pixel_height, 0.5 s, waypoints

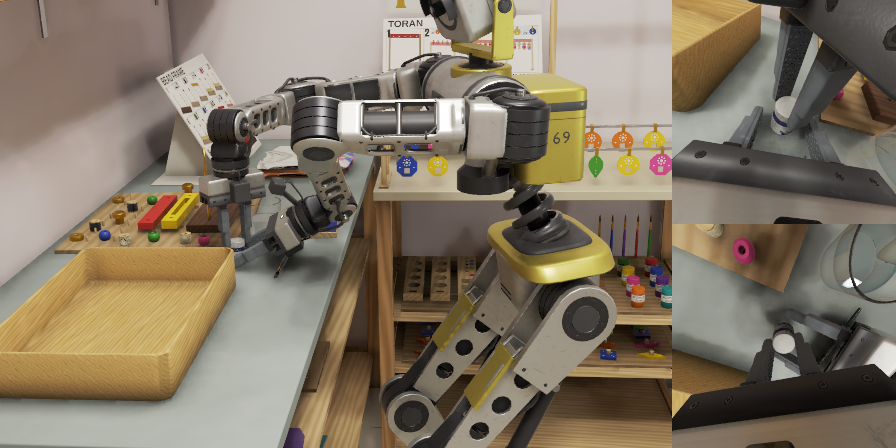R -205 541 1615, 0 100 0, 86 0 51, 29. L -201 575 1615, -88 47 1, 1 0 100, 58. Base. Camera 591, -1 31 95, 100 4 0

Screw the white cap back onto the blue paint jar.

R235237048500501500490 L247239044500500500500 B500500500
